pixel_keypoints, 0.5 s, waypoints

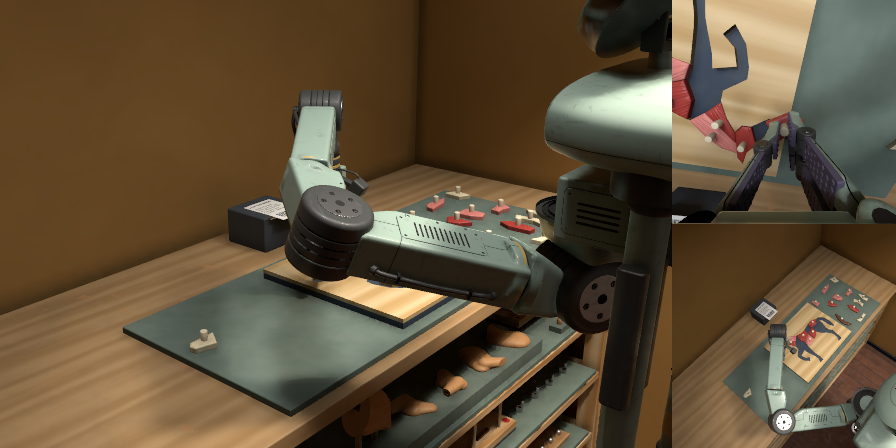R -25 47 1386, 0 94 33, -49 29 -82, 9. Base. Camera 617, 0 -94 -34

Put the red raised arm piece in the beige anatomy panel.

R538431530541525525533529534 B500500500
